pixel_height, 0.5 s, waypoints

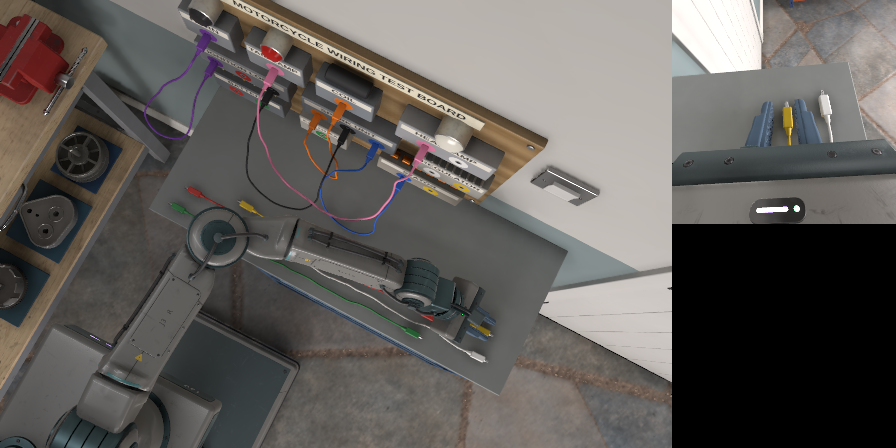R 294 1288 -2, 67 66 -35, -46 0 -89, 23. Base. Camera 1335, 0 99 16, 100 0 0

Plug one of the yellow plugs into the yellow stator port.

R479327019500501500500 B500500500
